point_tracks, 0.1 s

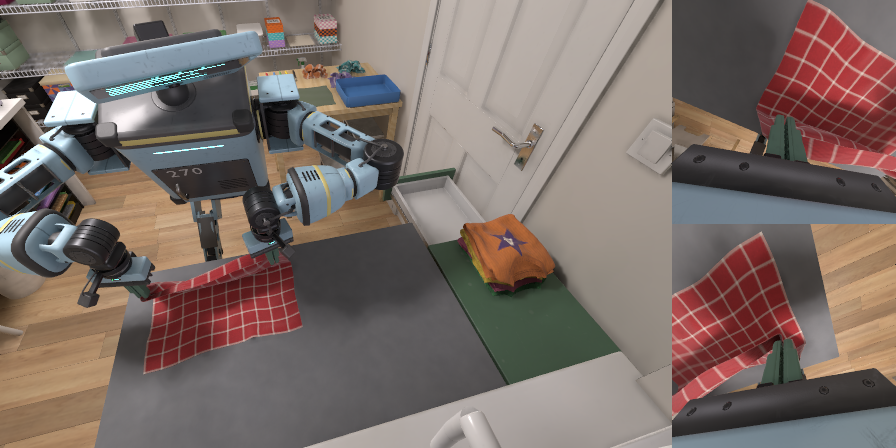R -474 167 760, -2 63 77, -100 5 -7, 2. L -168 94 834, -3 62 79, -87 37 -33, 2. Base. Camera 1553, 0 -69 -73
0: (115.7, 265.5, 0.668)
1: (146.1, 291.1, 0.761)
2: (136.6, 291.7, 0.760)
10: (266.2, 231.1, 0.740)
11: (268.5, 259.5, 0.831)
12: (276.4, 256.2, 0.838)
base: (0.000, 0.000, 0.000)

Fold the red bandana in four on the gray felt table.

0: (116.2, 272.7, 0.667)
1: (145.4, 300.3, 0.755)
2: (136.9, 300.7, 0.754)
10: (267.2, 237.8, 0.740)
11: (270.1, 267.5, 0.826)
12: (277.9, 264.0, 0.834)
